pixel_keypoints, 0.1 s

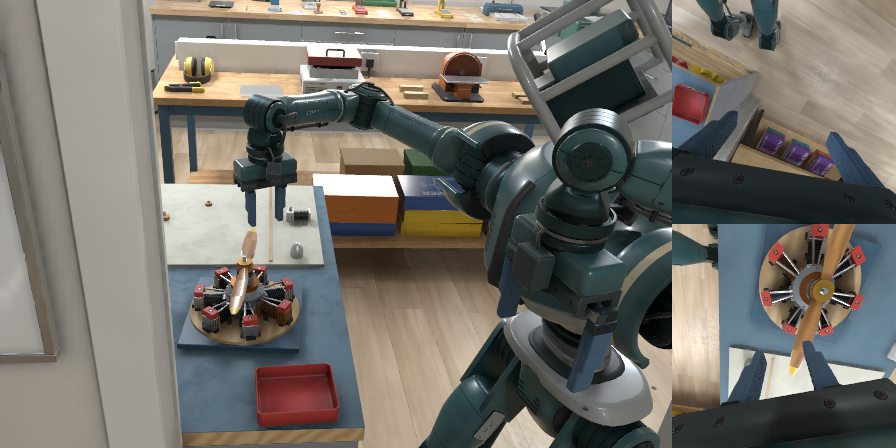R -137 -15 1199, -5 87 48, -88 19 -44, 46. L 211 119 633, -6 88 47, 34 46 -82, 110. Base. Camera 743, 6 -88 -47

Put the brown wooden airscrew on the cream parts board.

R416414457434501452399502467 L730520500 B500500500
